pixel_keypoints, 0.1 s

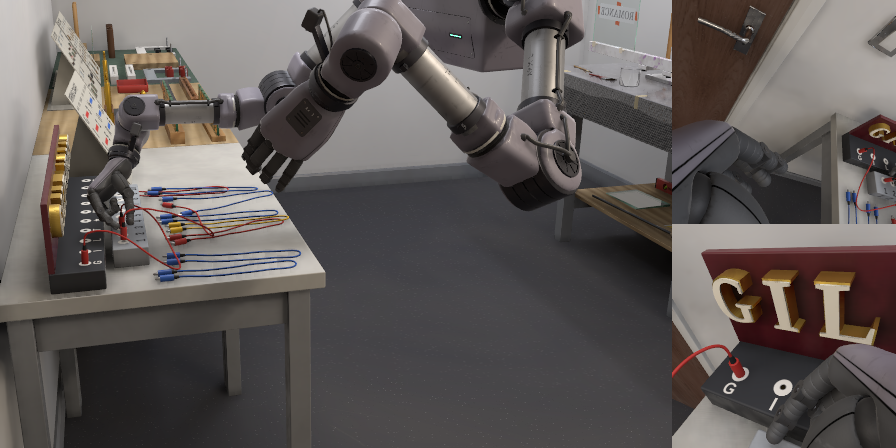R -429 -5 1696, 45 86 -24, -87 36 -33, 6, tips 13 31 124, 22 61 126, 5 44 68, -11 41 61, -27 38 55. L -71 -124 1178, -9 13 99, 76 -64 15, 96, tips 15 12 123, 26 -105 124, 5 -106 125, -16 -106 122, -40 -102 103. Base. Camera 648, 0 -94 -34

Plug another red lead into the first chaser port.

R263419500291493499281498501t502502500i500498500m500499506r500499506l500499504 L451331500m500500500 B500500500
